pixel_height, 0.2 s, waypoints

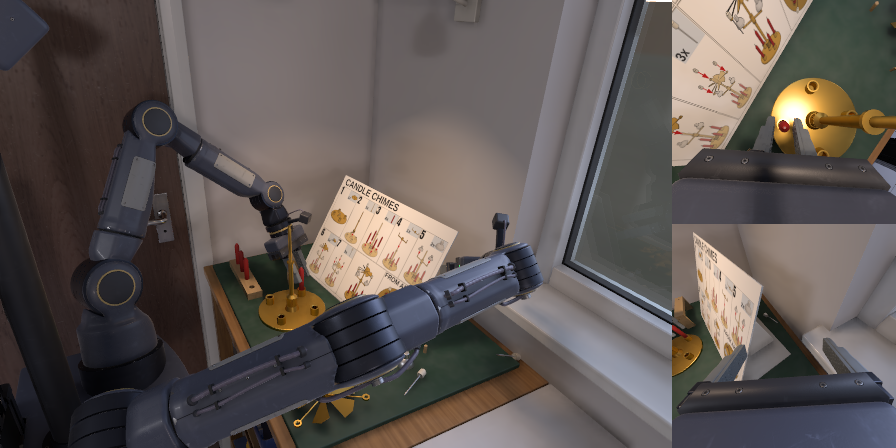R 293 494 794, 1 54 84, 100 0 -2, 110. L -82 636 988, 38 90 -22, -51 0 -86, 25. Base. Camera 717, 1 44 90, 100 -2 0

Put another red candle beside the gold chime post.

R472270223 L300274081500500500500 B500500500
